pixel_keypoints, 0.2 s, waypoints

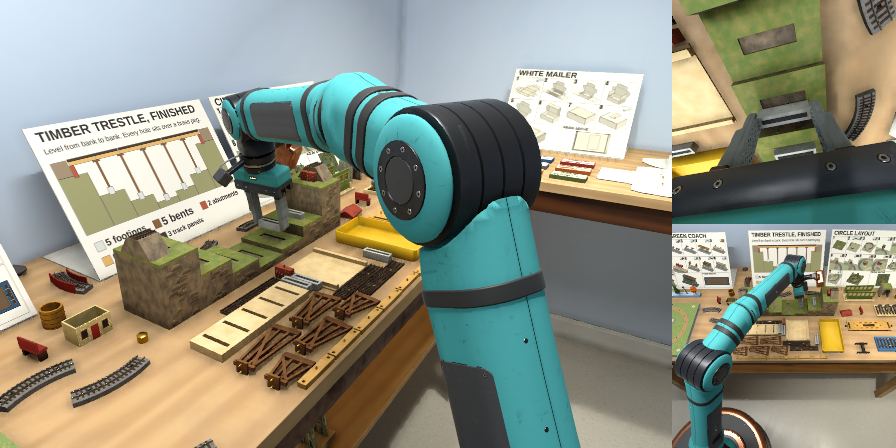R -134 -9 1025, 10 85 52, -84 -20 50, 58. Base. Camera 445, -1 -92 -38

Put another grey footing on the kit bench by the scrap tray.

R428408486452493488425483486 B501500500
